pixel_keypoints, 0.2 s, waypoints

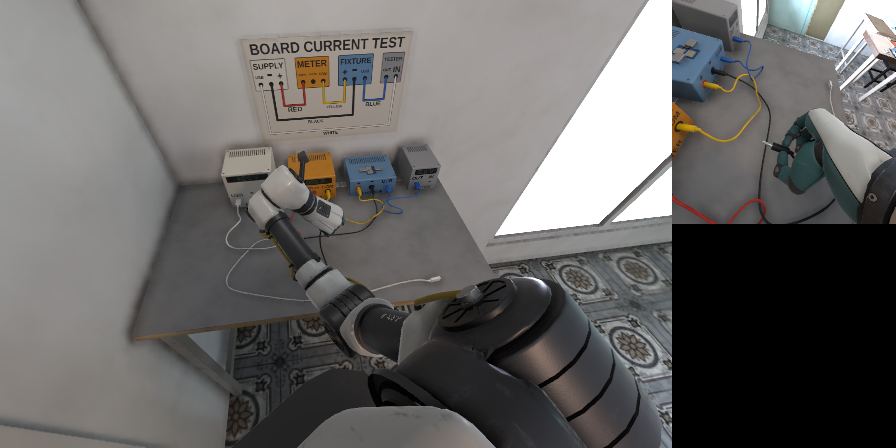R -29 0 803, -12 38 92, 98 20 4, 1, tips 18 34 106, 19 56 108, 7 45 63, -10 43 56, -22 41 51. Base. Head -40 49. Camera 685, 0 -66 -75

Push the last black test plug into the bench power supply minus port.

R491471505485498505490499504t501504498i501497498m500500501r500500500l501499500 B531505532 E500500
